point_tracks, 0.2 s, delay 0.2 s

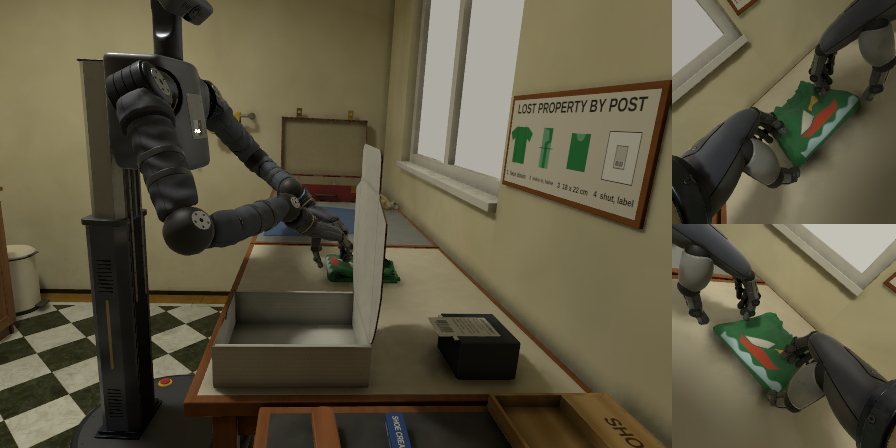R -12 100 1231, 14 90 40, 89 -29 34, 54, tips 15 12 124, 21 81 125, 4 81 125, -13 82 122, -28 84 109. L -19 68 1368, 16 98 7, -94 13 32, 54, tips 15 -12 124, 22 -82 125, 4 -82 125, -12 -82 122, -28 -85 109. Base. Camera 442, 5 -97 -23
0: (324.2, 220.0, 1.182)
1: (318.8, 262.8, 1.218)
2: (342.3, 254.4, 1.243)
3: (0.015, 0.012, 0.124)
4: (0.021, 0.081, 0.125)
5: (0.004, 0.081, 0.125)
6: (-0.013, 0.082, 0.122)
7: (-0.028, 0.084, 0.109)
10: (322.5, 206.9, 1.359)
11: (317.9, 246.1, 1.380)
12: (340.0, 243.3, 1.356)
13: (0.015, -0.012, 0.124)
14: (0.022, -0.082, 0.125)
15: (0.004, -0.082, 0.125)
16: (-0.012, -0.082, 0.122)
17: (-0.028, -0.085, 0.109)
base: (0.000, 0.000, 0.000)

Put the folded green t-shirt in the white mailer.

0: (324.8, 226.3, 1.187)
1: (318.2, 268.8, 1.222)
2: (341.9, 261.0, 1.247)
3: (0.015, 0.013, 0.124)
4: (0.021, 0.080, 0.125)
6: (-0.013, 0.081, 0.122)
10: (323.1, 212.7, 1.361)
11: (317.6, 251.5, 1.382)
12: (340.0, 249.3, 1.360)
14: (0.021, -0.081, 0.125)
15: (0.004, -0.081, 0.125)
17: (-0.028, -0.084, 0.109)
